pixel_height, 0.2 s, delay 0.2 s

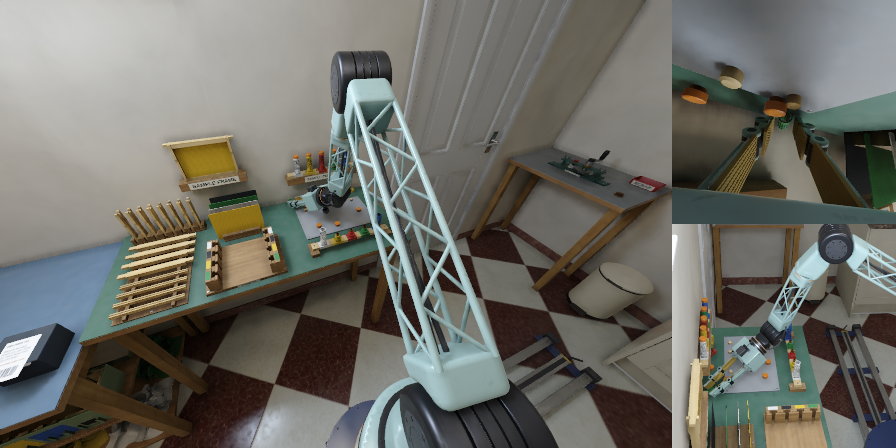R -217 691 976, -67 50 55, -64 0 -77, 38. Camera 710, 0 66 75, 100 0 0

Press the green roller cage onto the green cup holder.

R294201019500500500475
